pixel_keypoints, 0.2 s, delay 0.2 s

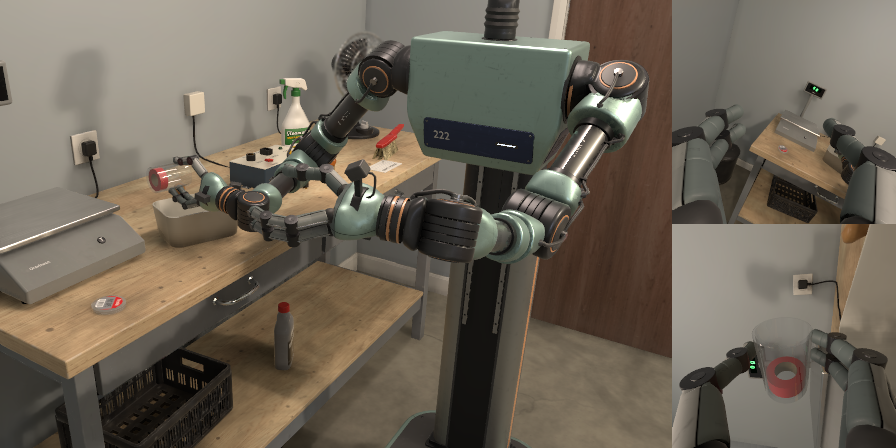R -369 -111 1477, -81 -36 46, -14 88 45, 56, tips 0 -38 146, 12 35 147, -12 37 147. L -79 -39 847, -94 -20 27, 34 -65 68, 88, tips 0 53 145, 12 -52 147, -12 -52 146. Camera 1535, 2 -92 -38

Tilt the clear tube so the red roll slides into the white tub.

R378458500347411508340447495t500504500i500496499m500498500 L525481500457418502423496498t500500500i500499500m500500500
